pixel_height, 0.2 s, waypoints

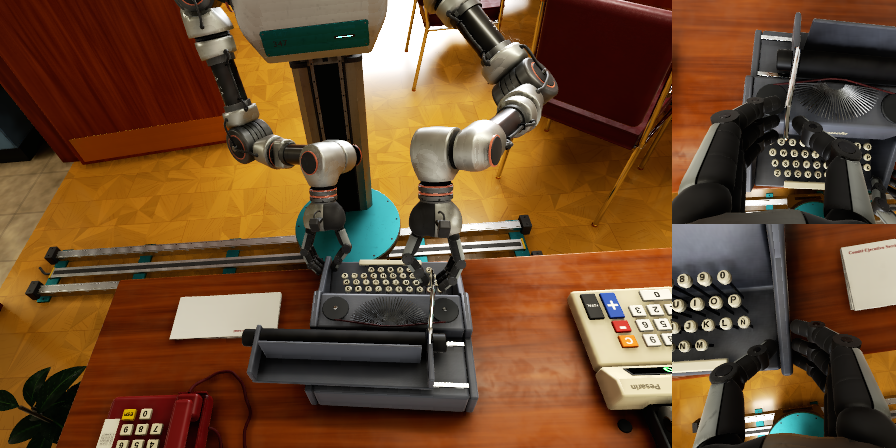R -112 801 559, -5 82 -56, -100 0 8, 15, tips 0 -17 145, 23 16 146, 0 16 146, -23 16 146. L 103 690 434, -5 81 -59, -100 0 8, 14, tips 0 19 144, 23 -13 146, 0 -13 146, -23 -13 146. Camera 851, -9 76 64, 99 11 0

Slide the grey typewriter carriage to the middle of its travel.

R326263049500500500498t500504500i500501500m500502500r500502500 L434277161499500500494t500498501i500504500m500504500r500504500
